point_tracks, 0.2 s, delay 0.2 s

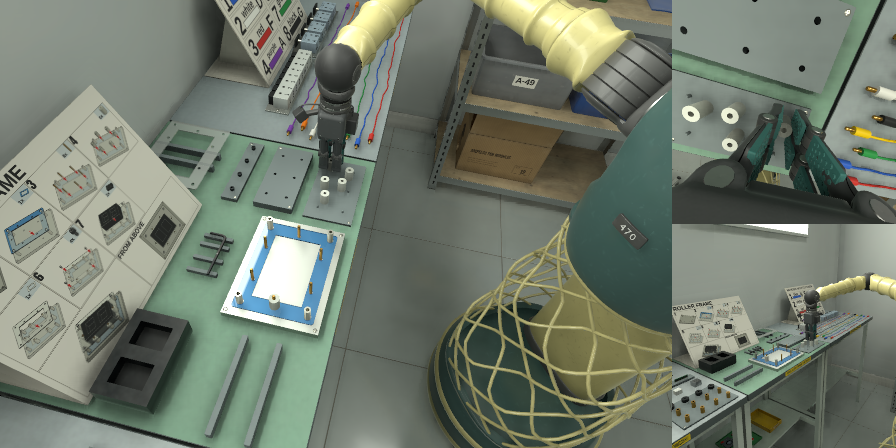R -10 -147 988, -6 63 78, 22 -75 62, 14. Base. Camera 1568, 6 -63 -77
0: (333.5, 115.6, 0.895)
1: (328.7, 163.6, 0.977)
2: (332.1, 153.8, 0.998)
base: (0.000, 0.000, 0.000)

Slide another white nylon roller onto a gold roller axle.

0: (333.7, 111.1, 0.886)
1: (329.1, 159.2, 0.970)
2: (332.0, 150.8, 0.989)
